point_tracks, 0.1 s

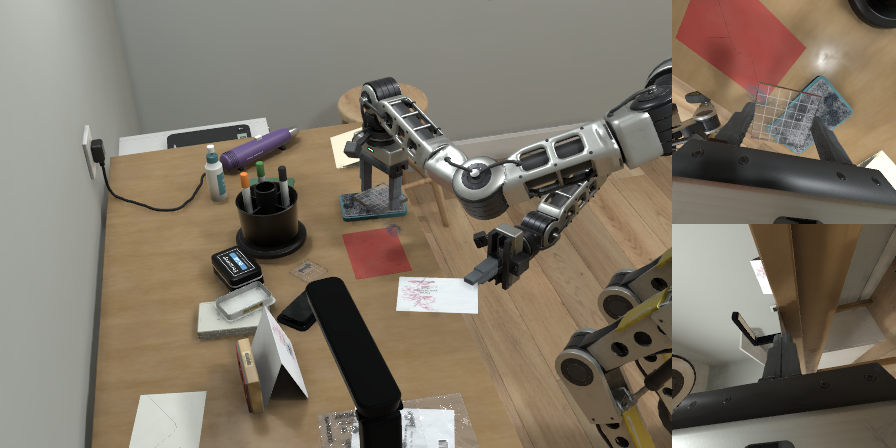R 244 102 1585, -71 44 -56, 6 82 57, 0. L 86 -57 1726, 2 85 53, -59 -42 69, 75. Camera 998, -6 -82 -57
0: (511.1, 249.5, 1.652)
1: (471.3, 275.4, 1.579)
2: (471.0, 284.2, 1.590)
10: (379.7, 138.4, 1.662)
11: (364.0, 184.1, 1.759)
12: (394.6, 203.5, 1.693)

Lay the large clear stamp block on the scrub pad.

0: (511.1, 249.5, 1.651)
1: (471.4, 275.4, 1.579)
2: (471.1, 284.2, 1.590)
10: (373.6, 134.6, 1.698)
11: (360.8, 179.5, 1.794)
12: (384.0, 198.0, 1.732)
